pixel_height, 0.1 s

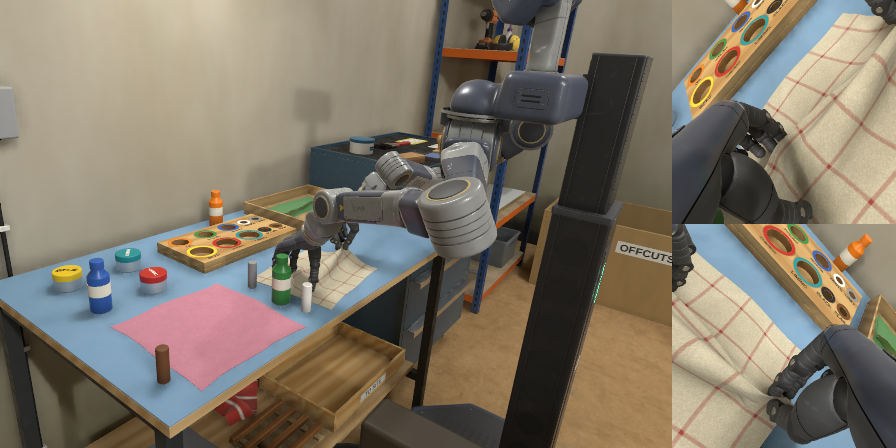R 42 452 1126, 0 100 -1, -93 0 38, 3, tips 15 34 123, 21 47 124, 4 56 124, -12 47 122, -28 49 109. L -46 477 970, -1 100 0, 64 1 -77, 60, tips 15 -9 125, 21 -84 126, 4 -85 125, -12 -85 121, -28 -87 109. Base. Camera 501, 2 33 94, 100 -7 0

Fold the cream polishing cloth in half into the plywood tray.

R339243049500500500497t501510497i499492496m500500500r500500500l500501500 L300280018t500499500i500500500m500500501r500500500l500500500 B500500500
